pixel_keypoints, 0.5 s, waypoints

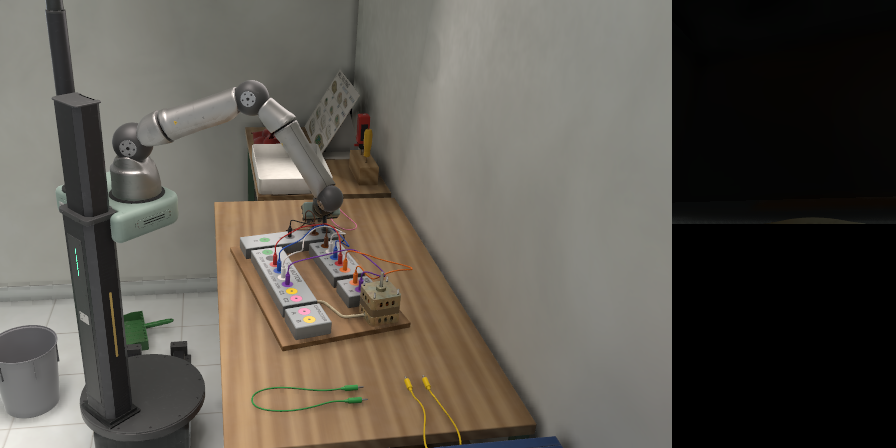R -70 -17 2181, -24 26 94, -96 7 -26, 25. Base. Camera 1805, 5 -90 -43

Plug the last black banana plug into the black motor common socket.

R485478502480493501474493503 B500500500
